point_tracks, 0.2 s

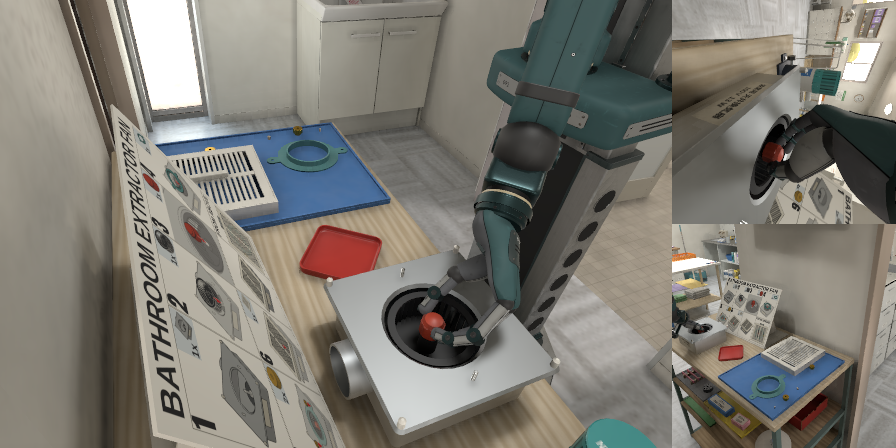R 122 115 517, -76 60 25, 32 68 -66, 25, tips 15 27 125, 22 67 126, 4 66 125. Base. Camera 496, 5 -77 -64
0: (523.3, 260.8, 0.487)
1: (428.0, 303.7, 0.531)
2: (445.8, 334.4, 0.502)
3: (0.015, 0.027, 0.125)
4: (0.022, 0.067, 0.126)
5: (0.004, 0.066, 0.125)
base: (0.000, 0.000, 0.000)

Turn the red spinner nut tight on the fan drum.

0: (522.3, 260.1, 0.480)
1: (431.0, 309.0, 0.526)
2: (441.5, 328.6, 0.507)
3: (0.015, 0.029, 0.124)
4: (0.022, 0.066, 0.126)
5: (0.004, 0.064, 0.125)
